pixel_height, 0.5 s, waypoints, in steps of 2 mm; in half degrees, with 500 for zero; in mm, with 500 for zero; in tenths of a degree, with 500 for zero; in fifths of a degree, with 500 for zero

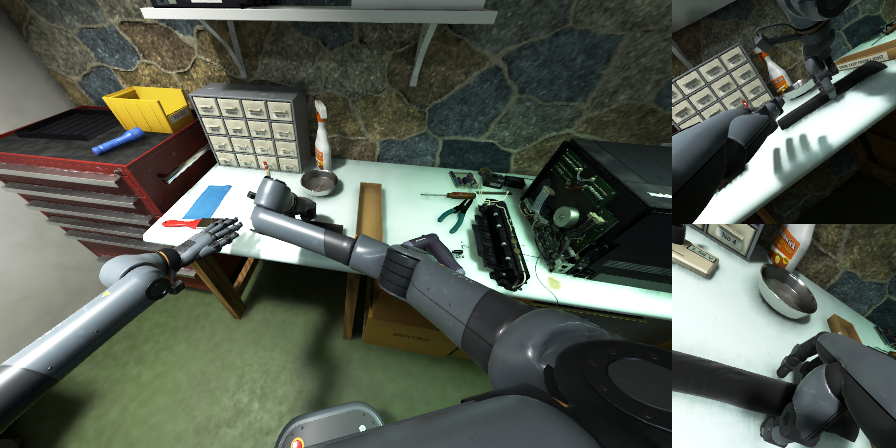R -114 534 525, -1 100 -1, 53 1 85, 34, tips 17 11 124, 26 79 125, 6 44 75, -13 41 67. L -320 531 391, 28 91 32, -30 40 -87, 27, tips 58 -103 74, 33 -140 100, 6 -153 102, -22 -144 96. Base. Head -11 46. Camera 1356, 0 72 70, 100 0 0

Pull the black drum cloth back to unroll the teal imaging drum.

R301223410500500500494t500505500i500497500m500500500r500499500 L225254412500500500501t500500500i500497496m500500500r500500500 B500500500
